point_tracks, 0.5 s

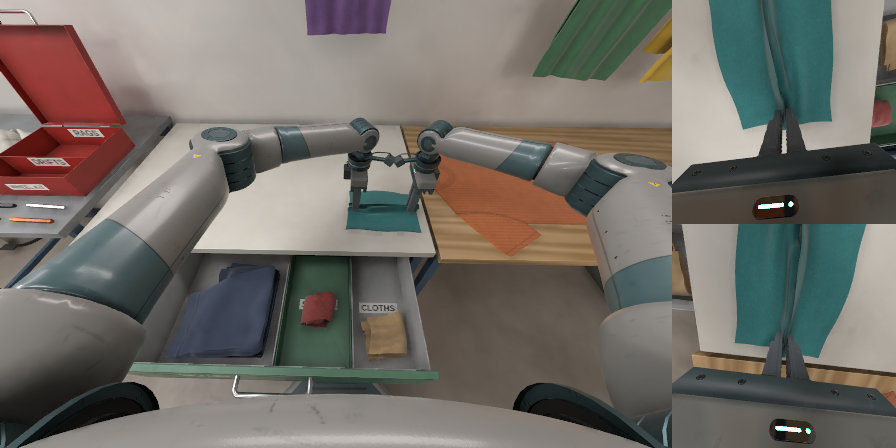R 257 -61 794, 1 62 78, 4 -78 62, 8. L 69 -69 800, 0 62 78, -5 78 -62, 8. Base. Head 0 51. Camera 794, 0 -62 -79
0: (419.2, 178.5, 0.699)
1: (410.0, 208.3, 0.785)
2: (408.8, 202.4, 0.802)
10: (357.2, 176.4, 0.706)
11: (354.7, 206.1, 0.791)
12: (354.6, 200.4, 0.808)
base: (0.000, 0.000, 0.000)
head: (0.001, 0.898)

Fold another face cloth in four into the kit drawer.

0: (420.8, 166.3, 0.672)
1: (410.8, 197.6, 0.761)
2: (409.6, 191.9, 0.776)
10: (355.8, 164.5, 0.678)
11: (353.3, 195.8, 0.766)
12: (353.3, 189.9, 0.782)
